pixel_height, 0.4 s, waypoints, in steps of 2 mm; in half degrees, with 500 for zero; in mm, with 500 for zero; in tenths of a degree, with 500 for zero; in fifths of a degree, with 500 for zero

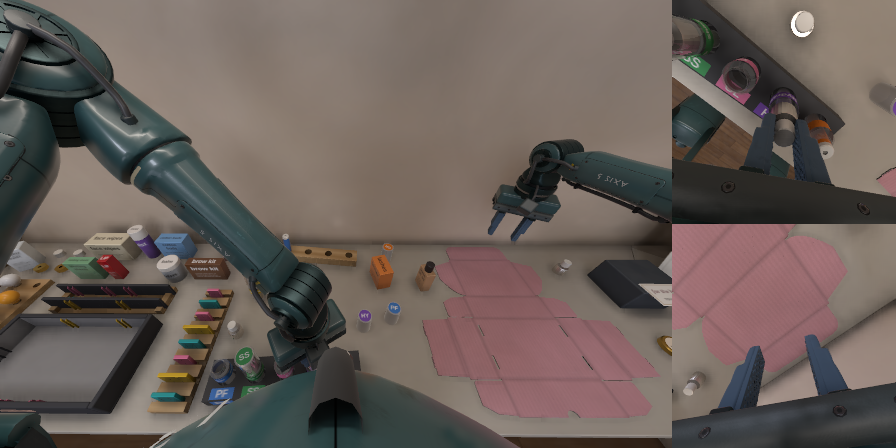R 434 400 422, 0 100 1, -90 0 44, 42. L -42 452 151, 0 100 1, 86 -1 50, 19. Base. Head 0 41. Camera 1408, 0 66 75, 100 0 0

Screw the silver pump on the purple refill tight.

R502232503500500500500 L312356471500600501494 B500500500
